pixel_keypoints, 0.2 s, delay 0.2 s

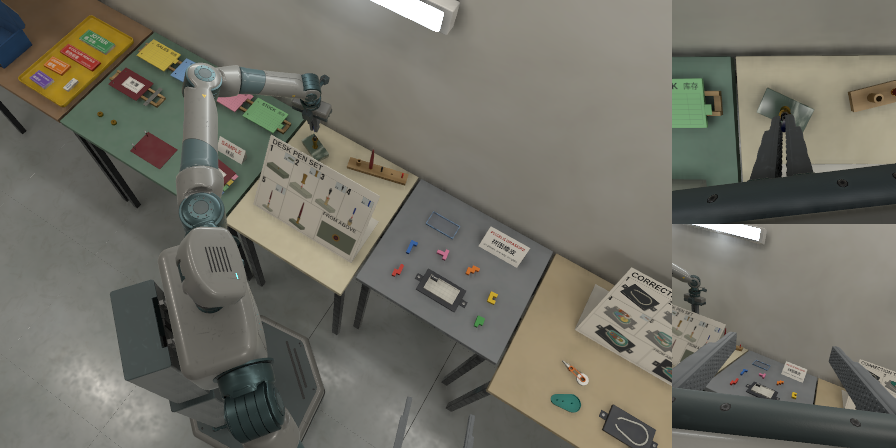R 230 419 1181, 29 -83 47, 96 22 -20, 128. L -77 -349 1913, 3 31 95, 91 39 -16, 6. Base. Camera 1738, 2 -42 -91

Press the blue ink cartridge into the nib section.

R591858500569764500635793500 L476333506480358507476357506 B500500500
